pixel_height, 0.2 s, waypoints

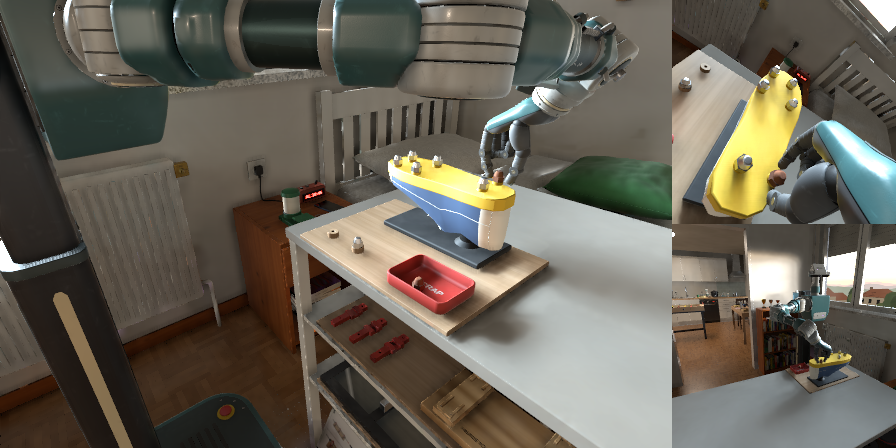R 282 237 645, 0 100 -1, -48 1 88, 15, tips 15 26 125, 17 68 125, 7 44 66, -10 42 59, -22 41 53. Base. Camera 397, -2 45 89, 100 4 0

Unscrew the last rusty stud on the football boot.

R499173161501553500502t500499500i498500500m500500506r500499504l500500503 B500501500
